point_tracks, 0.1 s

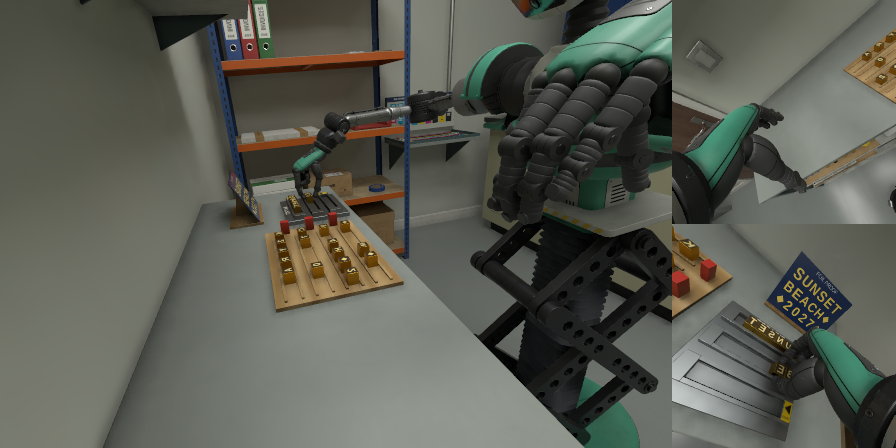R -82 -89 976, 7 92 38, -97 15 -20, 12, tips 15 28 124, 16 64 126, 7 45 62, -10 43 56, -22 41 51. L 183 -28 251, 8 92 38, 98 -15 15, 96, tips 15 12 123, 21 -106 124, 4 -106 125, -12 -107 122, -28 -104 102. Camera 317, -8 -92 -37
0: (303.7, 153.3, 0.931)
1: (312.9, 192.7, 0.979)
2: (302.5, 194.1, 0.973)
3: (0.015, 0.028, 0.124)
4: (0.016, 0.064, 0.126)
5: (0.007, 0.045, 0.062)
6: (-0.010, 0.043, 0.056)
7: (-0.022, 0.041, 0.051)
10: (608.7, 4.0, 0.205)
11: (634.9, 177.0, 0.260)
12: (504.7, 197.0, 0.242)
13: (0.015, 0.012, 0.123)
14: (0.021, -0.106, 0.124)
15: (0.004, -0.106, 0.125)
16: (-0.012, -0.107, 0.122)
17: (-0.028, -0.104, 0.102)

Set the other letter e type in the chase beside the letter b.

0: (302.7, 145.4, 0.920)
1: (312.8, 185.5, 0.969)
2: (300.7, 187.1, 0.962)
3: (0.015, 0.025, 0.124)
4: (0.016, 0.069, 0.125)
5: (0.007, 0.044, 0.066)
6: (-0.010, 0.041, 0.060)
7: (-0.022, 0.040, 0.054)
10: (609.4, 3.7, 0.205)
11: (635.5, 177.0, 0.259)
12: (505.1, 197.0, 0.242)
